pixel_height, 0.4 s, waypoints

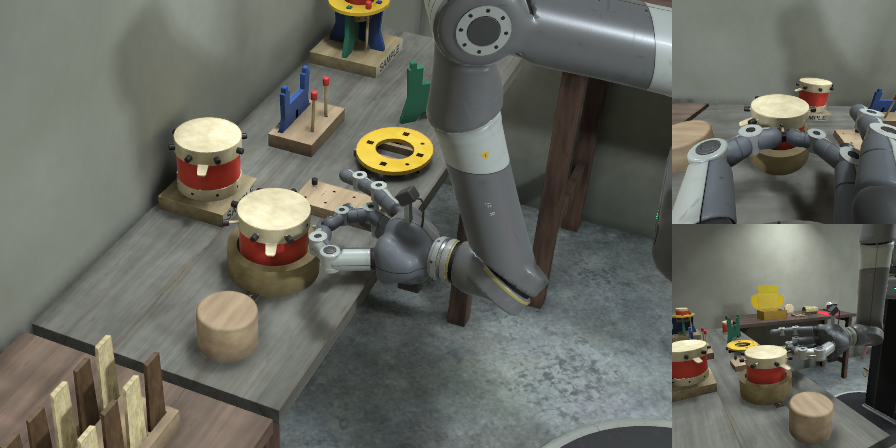R 9 923 1273, -88 9 47, 47 0 88, 3, tips 0 -15 157, 30 95 176, 0 12 160, -30 95 176. Camera 1021, 2 58 81, 100 -3 0

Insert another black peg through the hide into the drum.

R312224097501500500497t500510495i500501500m500481488r500500500
